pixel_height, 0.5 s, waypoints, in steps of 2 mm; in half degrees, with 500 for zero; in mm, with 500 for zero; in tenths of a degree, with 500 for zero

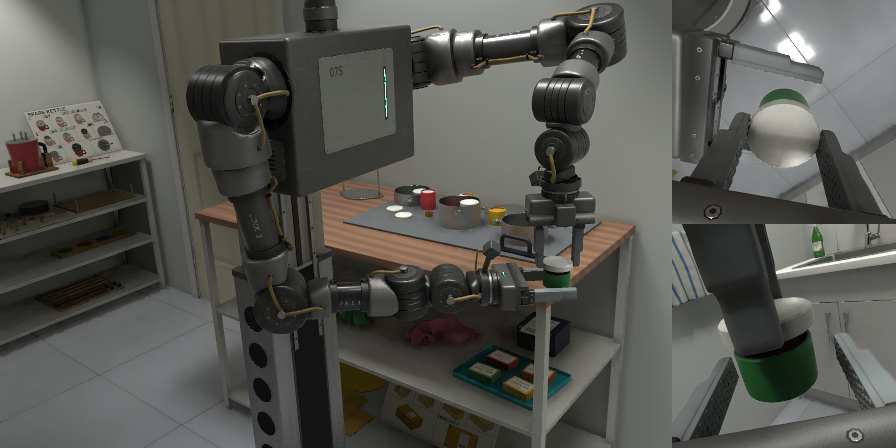R 382 506 1091, 100 0 -6, -6 0 -100, 76. L 371 458 1093, 0 100 0, 100 0 -6, 53. Base. Camera 1438, -2 32 95, 100 7 0

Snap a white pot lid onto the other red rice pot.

R561283466501499500488 L556258490500499500488 B500500500
